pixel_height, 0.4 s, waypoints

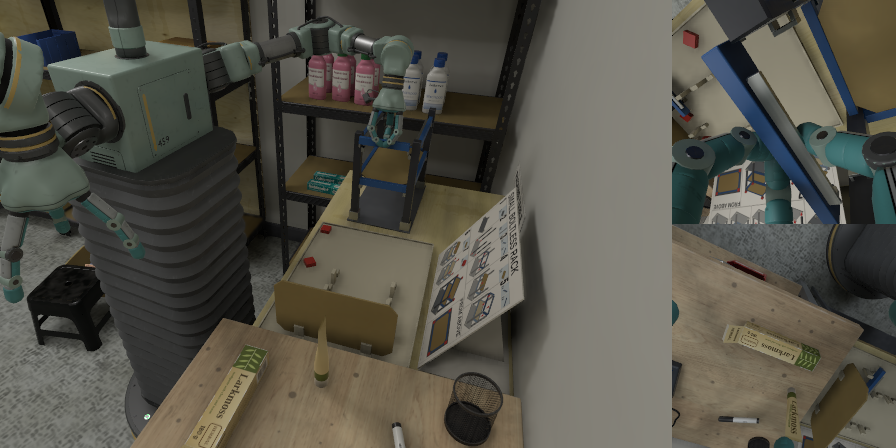R -344 363 445, 0 100 0, 39 0 92, 142, tips 0 -82 147, 71 41 147, -71 41 147. L 149 485 1115, -9 96 -26, 30 28 91, 8, tips 0 16 144, 6 -8 142, -5 -8 142. Base. Camera 781, 2 57 82, 100 -3 0

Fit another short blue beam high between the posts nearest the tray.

R072252418t500500500m500500500 L385142293500485501492t500484492i487512489m513513489 B500500500
